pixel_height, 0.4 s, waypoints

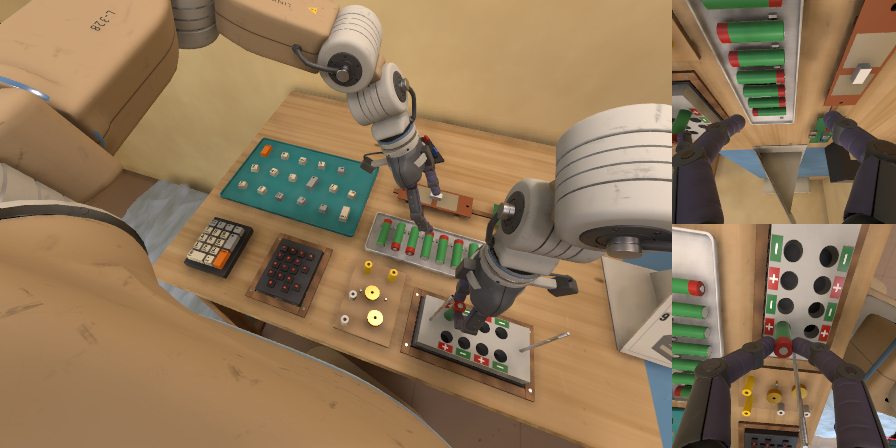R 193 444 145, 1 100 0, -26 0 -97, 13, tips 0 -16 146, 0 14 147. L 178 427 328, 51 84 -18, 34 0 94, 76, tips 0 47 146, 0 -46 147. Base. Head 35 56. Camera 524, 0 83 56, 100 0 0

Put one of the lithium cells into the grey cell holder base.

R457308070500500500487t500506498i500490496 L430206097500500500501t500501500i500499500 B500500500
